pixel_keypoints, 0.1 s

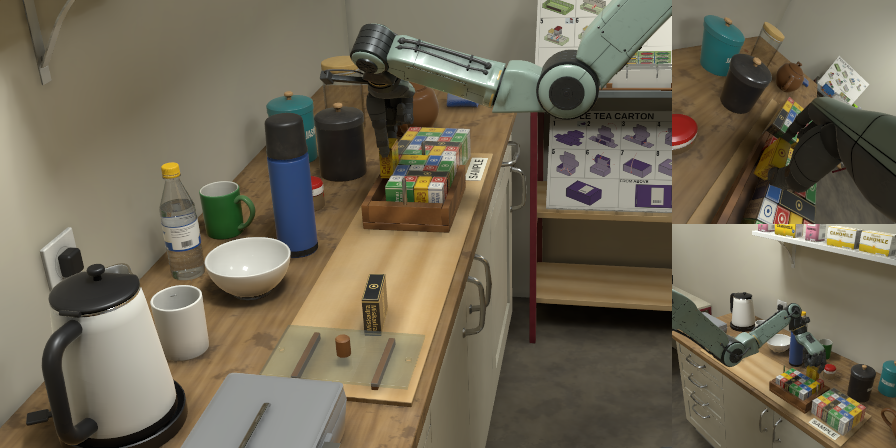R 105 -166 1830, 10 88 46, 27 -47 84, 32, tips 19 22 148, 20 91 149, 8 54 76, -14 51 67. Camera 776, -9 -90 -42

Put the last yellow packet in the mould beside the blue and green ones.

R547302504550392508554381501t500507499i501493499m500500500r500499501
